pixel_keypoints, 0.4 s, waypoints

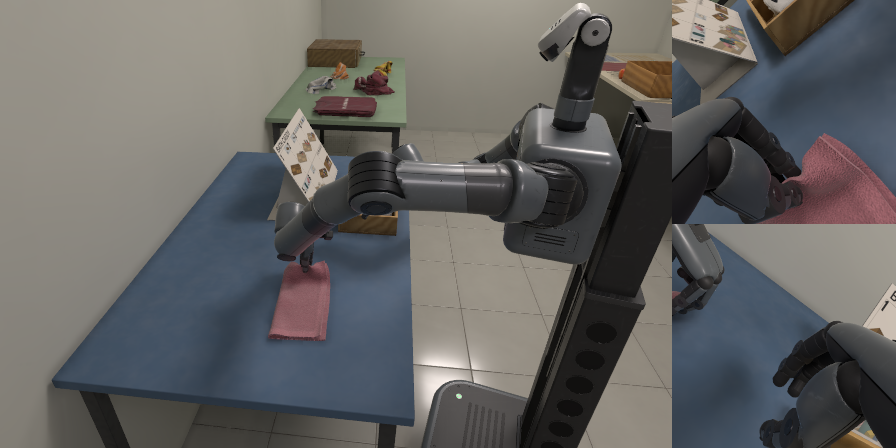R 60 -34 1316, -16 83 54, -96 -27 13, 34, tips 17 22 124, 26 72 125, 6 72 124, -13 41 66. L -82 111 1232, -1 88 47, -7 47 -88, 2, tips 16 -32 124, 24 -51 125, 6 -51 126, -13 -42 57. Base. Camera 789, -1 -85 -52

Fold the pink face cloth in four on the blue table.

R527428500529486500509478500t500500500i500500500m500501500r500500500 L467501485469559493470554487t504469487i499515494m500517490r500500500 B500500500
